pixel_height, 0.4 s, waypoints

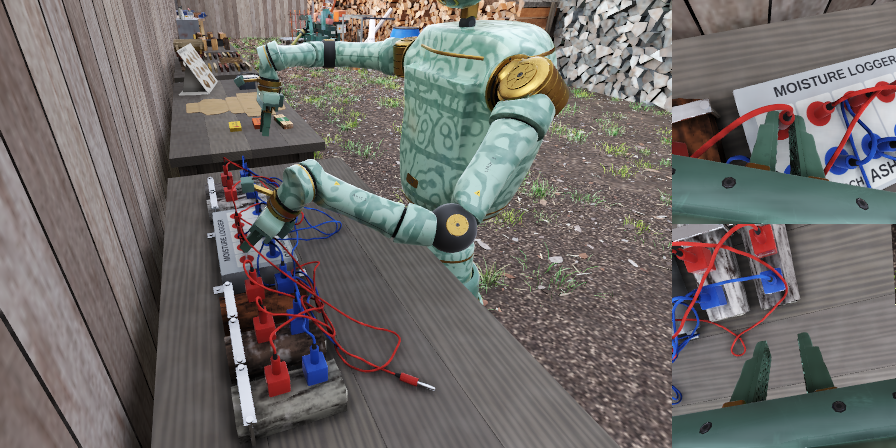R -219 366 1174, -18 98 -5, -32 -1 95, 28. L -190 474 708, -64 76 12, 18 0 98, 12. Base. Camera 578, 0 51 86, 100 0 0

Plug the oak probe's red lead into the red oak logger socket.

R263129212500501500500 L248246095500500500488 B500500500
